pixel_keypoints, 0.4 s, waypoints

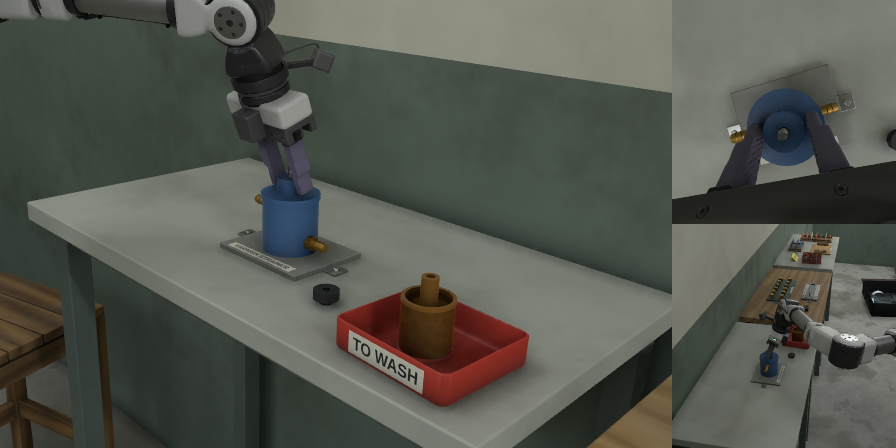R -59 -58 981, 22 82 53, 66 27 -70, 42. Camera 1241, 4 -94 -34

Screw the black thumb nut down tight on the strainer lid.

R429302498437418502472437495
